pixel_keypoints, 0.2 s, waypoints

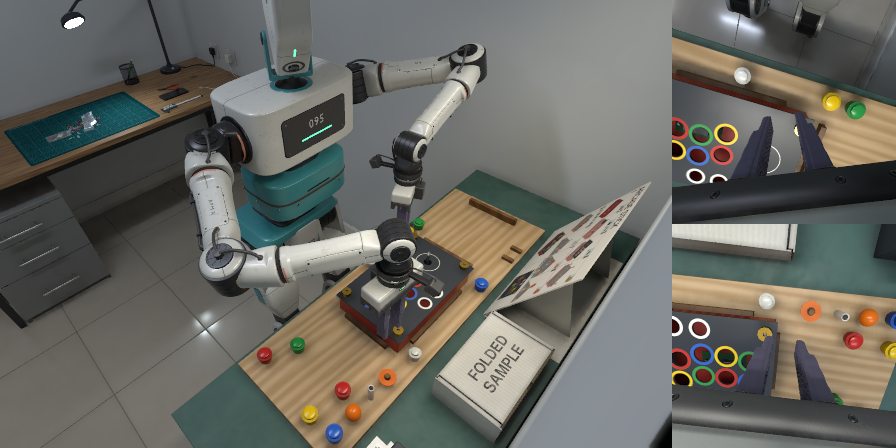R 114 220 877, 4 74 67, -74 47 -48, 31. L 181 13 1111, 4 74 67, 34 -64 69, 33. Base. Camera 1681, -4 -74 -67

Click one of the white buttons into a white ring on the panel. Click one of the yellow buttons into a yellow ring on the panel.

R537621482541657491531689477 L551468498553509500545530496 B500500500
